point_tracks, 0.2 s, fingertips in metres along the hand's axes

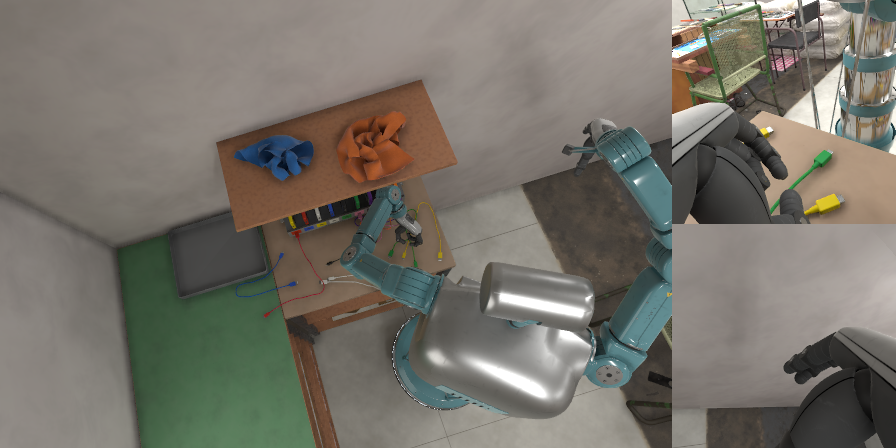R 599 -177 1066, 9 33 94, 38 -88 27, 96, tips 15 -12 123, 21 106 124, 4 106 125. L 267 78 1655, -7 74 67, -95 -25 18, 5, tips 18 -32 107, 18 -61 108, 6 -43 75. Base. Camera 1653, -9 -33 -94
0: (607.0, 123.1, 0.953)
1: (577.1, 170.4, 1.050)
2: (588.2, 130.3, 1.082)
3 thumb: (0.015, -0.012, 0.123)
4 index: (0.021, 0.106, 0.124)
5 middle: (0.004, 0.106, 0.125)
10: (412.0, 219.9, 1.576)
11: (402.9, 243.0, 1.658)
12: (409.4, 244.7, 1.653)
13 thumb: (0.018, -0.032, 0.107)
14 index: (0.018, -0.061, 0.108)
15 middle: (0.006, -0.043, 0.075)
base: (0.000, 0.000, 0.000)

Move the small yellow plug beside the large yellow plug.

0: (606.9, 123.1, 0.953)
1: (577.0, 170.4, 1.050)
2: (588.1, 130.3, 1.081)
10: (412.0, 221.9, 1.581)
11: (402.6, 244.4, 1.664)
12: (409.0, 246.3, 1.659)
13 thumb: (0.017, -0.032, 0.106)
14 index: (0.018, -0.062, 0.108)
